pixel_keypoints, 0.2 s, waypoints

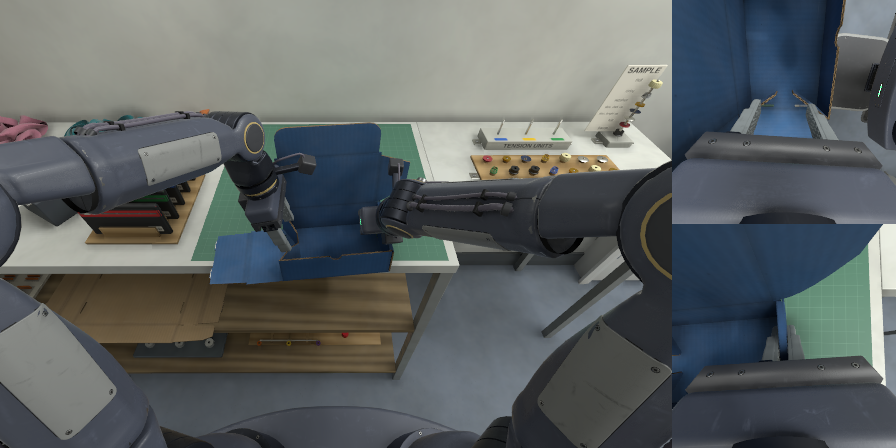R 95 2 690, -6 11 99, 100 -8 6, 9. L -98 13 629, 22 62 76, 2 77 -64, 65. Base. Head 0 49. Camera 1378, 0 -66 -75

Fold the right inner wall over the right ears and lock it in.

R555496517537505514547505513 L426450512448542506452488512 B500500500
